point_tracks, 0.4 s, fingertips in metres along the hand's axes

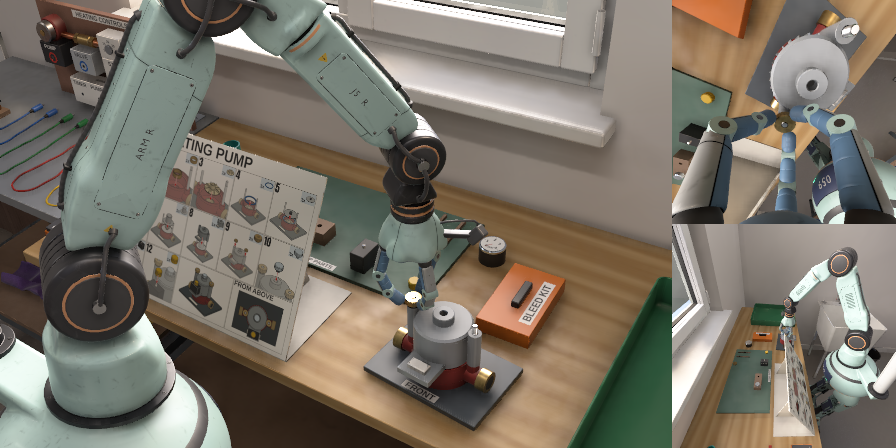R 115 103 1199, 7 80 59, -63 50 -60, 24, tips 0 -19 146, 19 5 146, -14 15 146. Base. Camera 936, -7 -80 -59
0: (411.6, 228.2, 1.128)
1: (420.9, 284.9, 1.212)
2: (403.9, 301.2, 1.186)
3 thumb: (0.000, -0.019, 0.146)
4 index: (0.019, 0.005, 0.146)
5 middle: (-0.014, 0.015, 0.146)
base: (0.000, 0.000, 0.000)

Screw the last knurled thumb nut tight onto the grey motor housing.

0: (410.6, 199.6, 1.125)
1: (420.2, 255.4, 1.215)
2: (403.0, 277.3, 1.177)
3 thumb: (0.000, -0.026, 0.146)
4 index: (0.023, 0.014, 0.146)
5 middle: (-0.022, 0.014, 0.146)
